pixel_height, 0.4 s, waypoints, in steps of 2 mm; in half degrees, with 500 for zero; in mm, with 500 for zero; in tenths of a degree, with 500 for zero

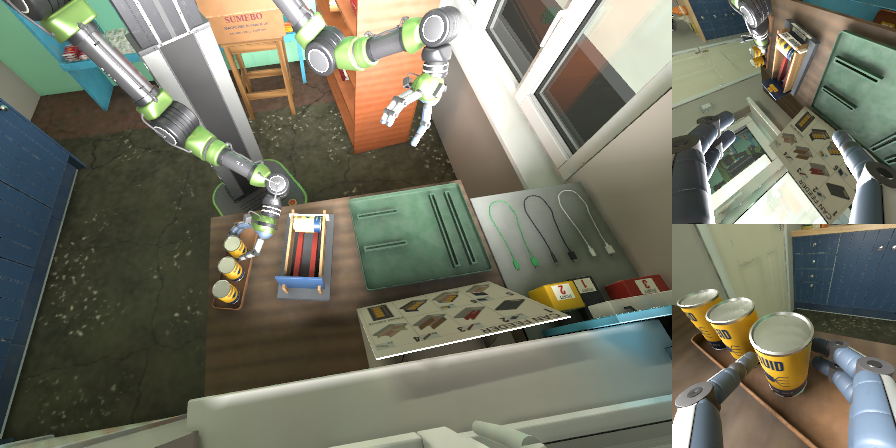R -347 881 359, -77 42 -49, -54 0 84, 58, tips 0 -37 146, 12 37 147, -12 38 147. L 150 595 562, -53 56 -64, 68 73 9, 109, tips 0 64 146, 12 -62 147, -12 -62 147. Base. Camera 1734, -3 90 44, 100 4 0

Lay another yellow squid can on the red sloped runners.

R237247425502500499477t500509499i500493500m500493500 L401129570500501501501t500500500i500500500m500500500 B500501500
